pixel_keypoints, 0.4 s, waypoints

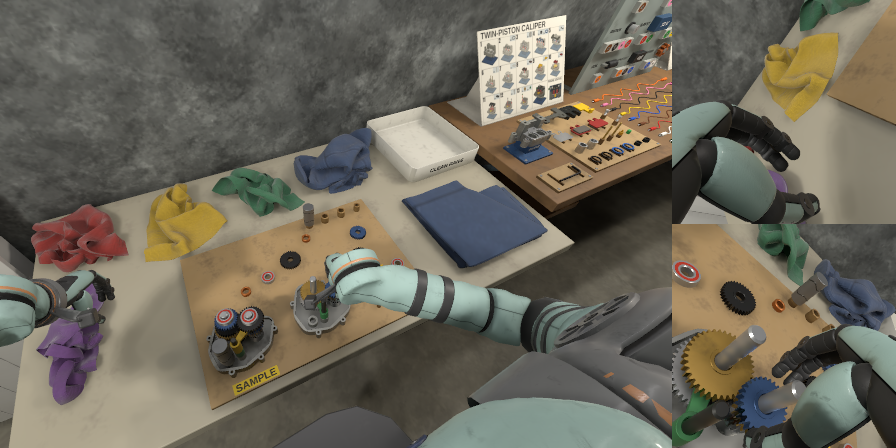R -1 129 691, -2 67 75, -21 -73 65, 44, tips 12 11 105, 20 67 105, 5 67 105. L -408 144 570, -1 66 75, 23 73 -64, 30, tips 13 -18 105, 20 -60 106, 6 -60 105. Base. Camera 689, 1 -66 -75

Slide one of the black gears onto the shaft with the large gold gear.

R502510455505591454497546468t500495500i500506500m500505500 L225564500264643497270601503t500500500i500500500m500500500 B500500500
